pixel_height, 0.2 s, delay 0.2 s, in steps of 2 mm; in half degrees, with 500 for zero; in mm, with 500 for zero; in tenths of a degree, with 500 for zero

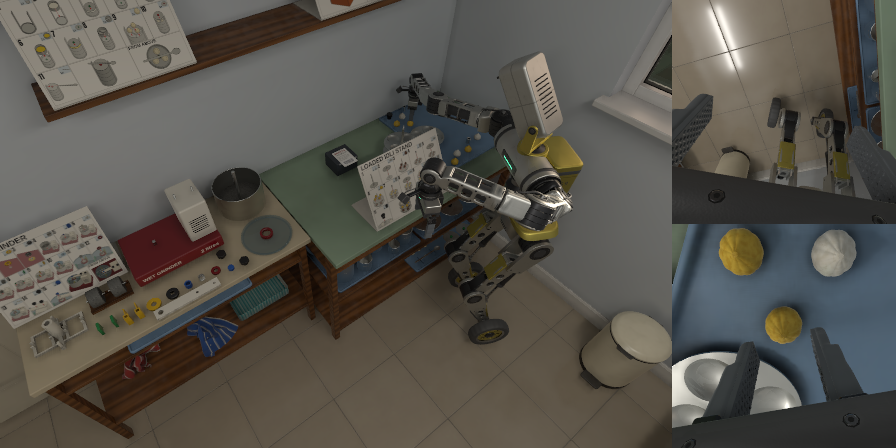R 364 1289 1828, 0 100 0, 25 0 97, 43. L 249 988 843, 0 100 0, -12 0 99, 110. Base. Camera 2154, -2 76 64, 100 3 0

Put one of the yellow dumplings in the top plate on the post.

R410115430500500500500 L422219583 B500500500
